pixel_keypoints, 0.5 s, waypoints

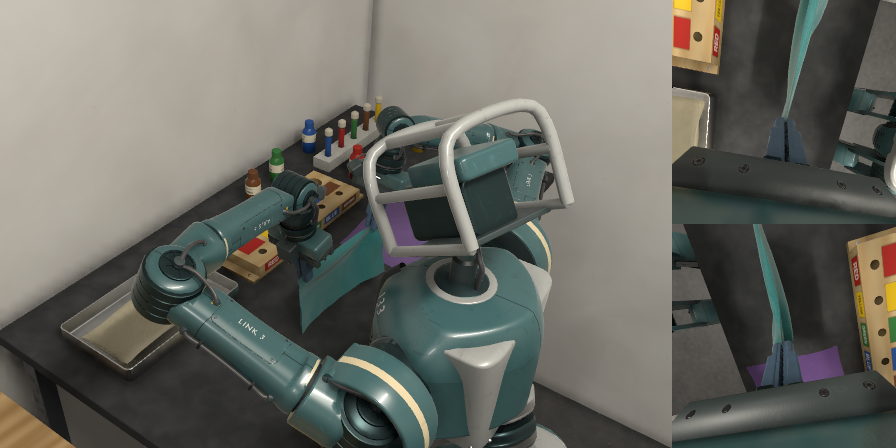R 75 -4 1512, -18 87 45, -79 -40 46, 2. L -57 90 1372, 6 68 73, 80 41 -44, 2. Base. Camera 1031, 4 -81 -58

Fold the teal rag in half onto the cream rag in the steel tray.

R524414468513498472506493469 L432509461441579467435572465 B500500500
